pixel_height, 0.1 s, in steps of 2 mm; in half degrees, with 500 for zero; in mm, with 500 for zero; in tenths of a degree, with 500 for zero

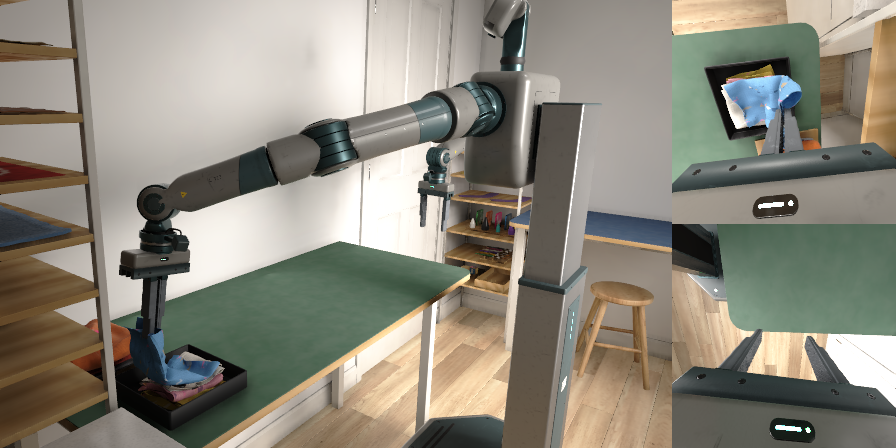R 376 467 1914, 0 100 0, -73 0 68, 80. L -355 461 956, -9 99 -12, -57 -15 -81, 4. Base. Camera 1396, 1 24 97, 100 -2 0

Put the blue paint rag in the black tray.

R432225465500500500500 L158338457496497503502 B500500500
